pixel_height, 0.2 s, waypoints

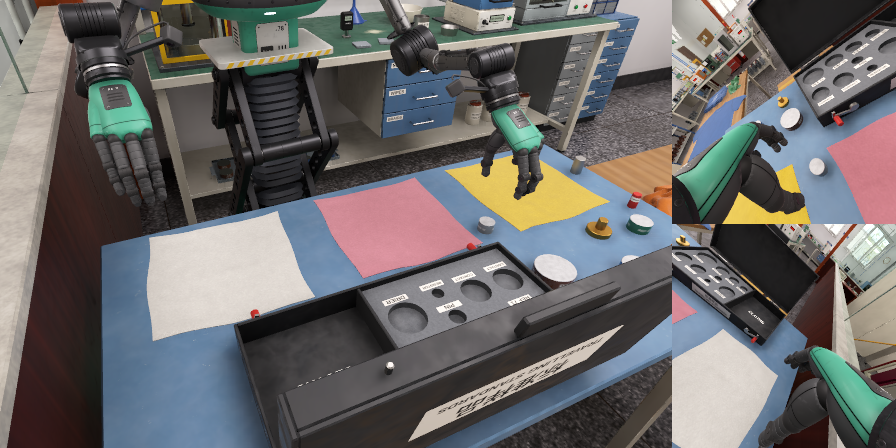R -279 342 565, 1 100 0, 46 0 -89, 96, tips 15 -12 123, 21 106 124, 4 106 125, -13 107 122, -28 104 102. L 326 439 712, 0 100 0, -51 0 86, 71, tips 15 -3 125, 24 -90 126, 6 -88 125, -10 -40 66, -21 -39 60. Base. Camera 546, 0 61 79, 100 -1 0

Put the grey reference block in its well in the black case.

Rt500500500 L496191089500509500492t500496500i500504500m500503500r499500499l500500500 B500500500
